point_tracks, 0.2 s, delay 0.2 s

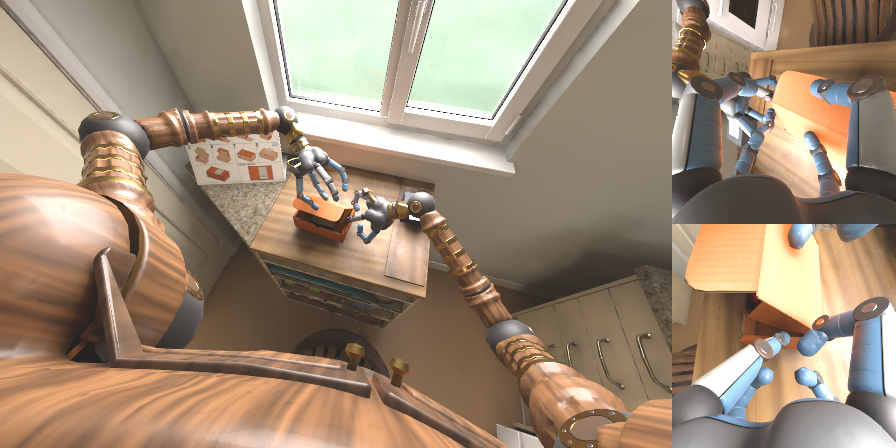R 60 -18 880, -71 14 70, 68 -13 72, 16, tips 0 -1 179, 34 0 132, 0 35 132, -35 0 132. L -22 -98 793, 50 82 27, -81 55 -20, 103, tips 0 61 179, 62 0 179, 0 -62 179, -61 0 179. Base. Camera 816, 0 -54 -84
0: (375.6, 213.2, 0.797)
1: (347.2, 218.8, 0.867)
2: (353.0, 217.8, 0.893)
3: (0.000, -0.001, 0.179)
4: (0.034, 0.000, 0.132)
5: (0.000, 0.035, 0.132)
6: (-0.035, 0.000, 0.132)
10: (310.8, 165.0, 0.760)
11: (314.3, 204.8, 0.781)
12: (342.7, 186.2, 0.805)
13: (0.000, 0.061, 0.179)
14: (0.062, 0.000, 0.179)
15: (0.000, -0.062, 0.179)
16: (-0.061, 0.000, 0.179)
base: (0.000, 0.000, 0.000)

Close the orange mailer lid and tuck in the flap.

0: (375.3, 214.1, 0.803)
1: (348.6, 219.7, 0.880)
2: (352.1, 219.1, 0.895)
3: (0.000, 0.011, 0.172)
4: (0.035, 0.000, 0.133)
6: (-0.035, 0.000, 0.133)
10: (311.8, 168.0, 0.775)
11: (315.6, 206.8, 0.800)
12: (343.3, 188.2, 0.821)
16: (-0.063, 0.001, 0.179)
